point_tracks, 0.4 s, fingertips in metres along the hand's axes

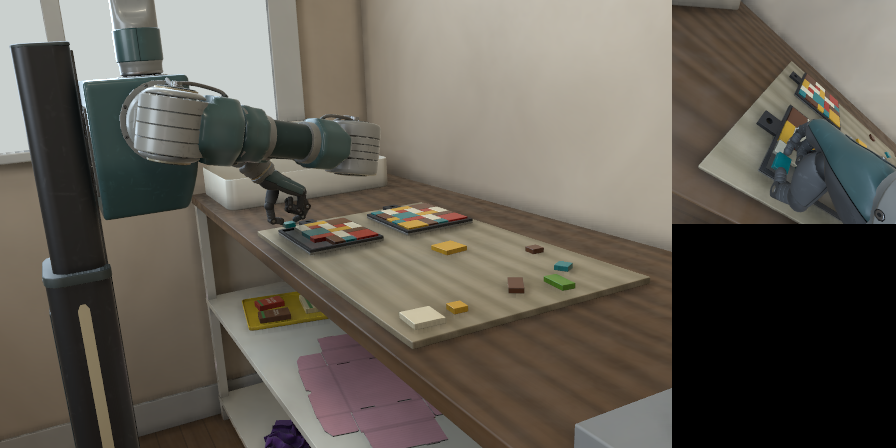R -106 2 1444, 6 96 26, 91 -16 39, 11, tips 18 28 107, 18 64 108, 6 45 63, -10 42 56, -22 42 51. Base. Camera 400, -7 -96 -25
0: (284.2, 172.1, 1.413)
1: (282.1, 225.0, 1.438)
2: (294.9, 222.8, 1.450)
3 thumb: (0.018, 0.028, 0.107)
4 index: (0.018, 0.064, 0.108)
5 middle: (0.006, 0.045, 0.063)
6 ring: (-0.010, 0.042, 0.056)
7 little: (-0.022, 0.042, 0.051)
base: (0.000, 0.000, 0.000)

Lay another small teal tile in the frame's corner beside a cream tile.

0: (285.6, 174.9, 1.417)
1: (285.3, 227.2, 1.443)
2: (293.4, 225.8, 1.451)
3 thumb: (0.018, 0.037, 0.103)
4 index: (0.019, 0.056, 0.104)
6 ring: (-0.010, 0.043, 0.056)
7 little: (-0.021, 0.041, 0.051)
